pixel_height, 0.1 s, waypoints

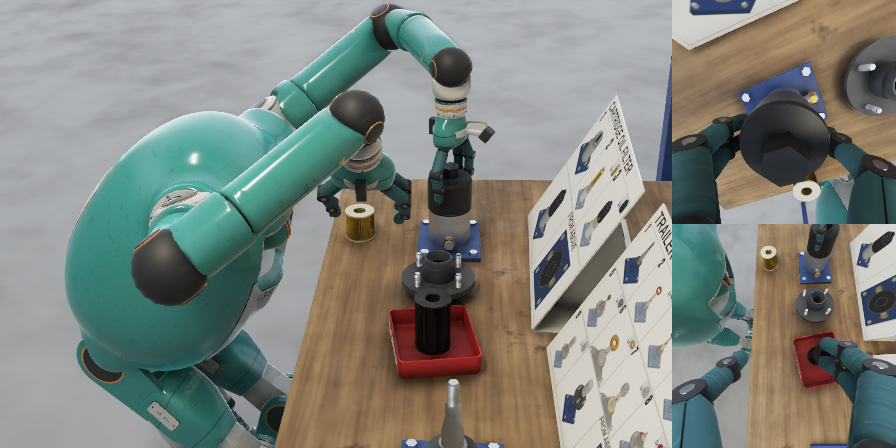R 18 612 1223, 5 83 55, 100 0 -9, 79, tips 0 -49 146, 12 47 147, -12 47 147. L 183 747 1577, 1 100 0, -54 1 -84, 76, tips 0 49 146, 12 -44 147, -12 -45 147. Base. Camera 870, -2 46 89, 100 5 0

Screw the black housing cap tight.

R366209258500500500501t500500500i500500500m500501500 L448185124500584501486t500480498i500516499m500516499 B499500500
